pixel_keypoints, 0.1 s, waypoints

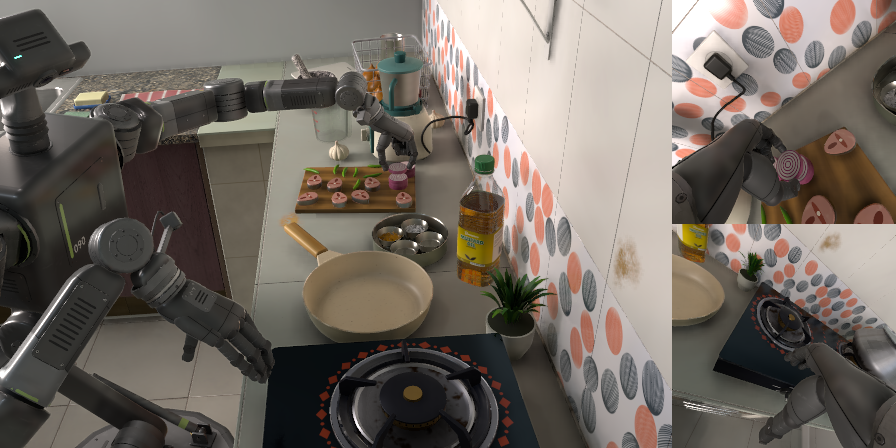R -153 189 920, 6 84 54, 98 6 -20, 96, tips 15 -12 123, 21 106 124, 4 106 125, -13 107 122, -28 104 102. L 153 -144 1607, 7 84 54, -100 8 0, 27, tips 15 -17 124, 15 -74 125, 6 -44 70, -10 -40 62, -21 -39 57. Base. Camera 1631, -7 -84 -54

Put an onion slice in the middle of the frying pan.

R377599500353693500430705500 L560337495554405496567404496t500496499i500504500m500500500r500499499l500499499 B500499500
